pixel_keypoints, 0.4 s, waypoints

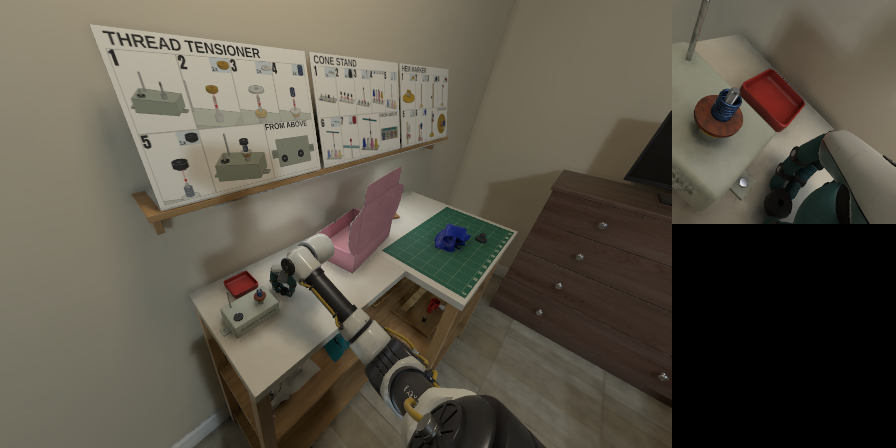R -158 202 774, -7 85 52, -83 -34 44, 23, tips 15 27 124, 24 65 126, 6 65 125, -10 43 56, -22 42 51. Base. Head -48 28. Camera 601, 7 -85 -52

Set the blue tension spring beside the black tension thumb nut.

R446552500454603497442591503t500497500i500505500m500504500r500499504l500499503 B500500500 E501500
